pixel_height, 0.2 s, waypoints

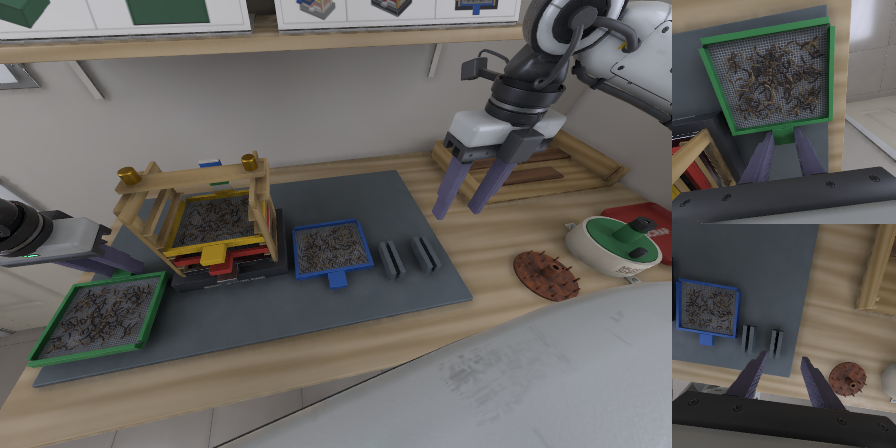R 221 290 285, 0 100 -2, 98 0 20, 62. L -431 405 227, -4 97 24, -99 -1 -16, 35. Base. Camera 452, 0 76 65, 100 0 0

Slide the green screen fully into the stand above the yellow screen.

R457207162 L117269082500530500490 B500500500
